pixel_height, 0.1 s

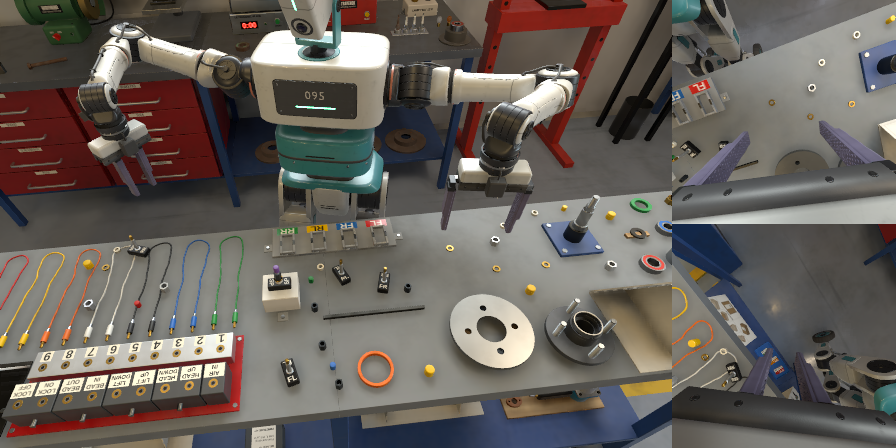R -539 697 811, 0 100 0, 60 -1 80, 41. L 293 655 606, 0 100 0, 100 0 -9, 128. Base. Camera 797, -2 73 68, 100 3 0

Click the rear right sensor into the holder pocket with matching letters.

R136198100499486501500 L475223142500500500500 B500500500
